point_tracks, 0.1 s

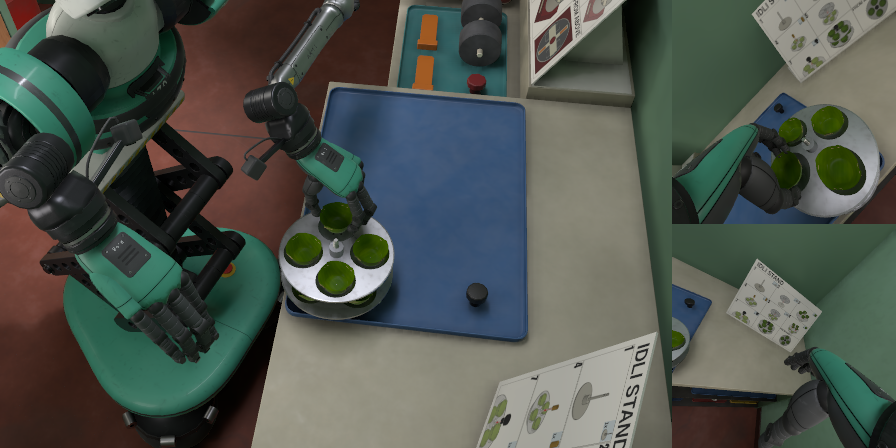R -192 100 877, 1 61 79, 85 42 -33, 96, tips 15 -12 123, 21 106 124, 4 106 125, -13 107 122, -28 104 102. L 0 -12 1220, 1 61 79, -93 -29 24, 49, tips 15 -14 124, 24 -77 125, 6 -79 125, -9 -41 64, -22 -39 58. Base. Camera 1073, -1 -61 -79
0: (144.4, 249.5, 0.781)
1: (127.2, 288.0, 0.896)
2: (206.5, 334.6, 0.858)
3: (0.015, -0.012, 0.123)
4: (0.021, 0.106, 0.124)
5: (0.004, 0.106, 0.125)
6: (-0.013, 0.107, 0.122)
7: (-0.028, 0.104, 0.102)
10: (334.2, 164.4, 1.125)
11: (315.0, 209.3, 1.228)
12: (355.5, 221.8, 1.211)
13: (0.015, -0.014, 0.124)
14: (0.024, -0.077, 0.125)
15: (0.006, -0.079, 0.125)
16: (-0.009, -0.041, 0.064)
17: (-0.022, -0.039, 0.058)
base: (0.000, 0.000, 0.000)

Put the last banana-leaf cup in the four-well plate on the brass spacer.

0: (144.6, 249.4, 0.781)
1: (127.4, 287.9, 0.896)
2: (206.7, 334.5, 0.858)
10: (334.7, 168.8, 1.131)
11: (316.2, 213.3, 1.233)
12: (355.0, 225.4, 1.218)
13: (0.015, -0.016, 0.124)
14: (0.024, -0.076, 0.125)
15: (0.006, -0.078, 0.125)
16: (-0.010, -0.041, 0.064)
17: (-0.021, -0.039, 0.059)
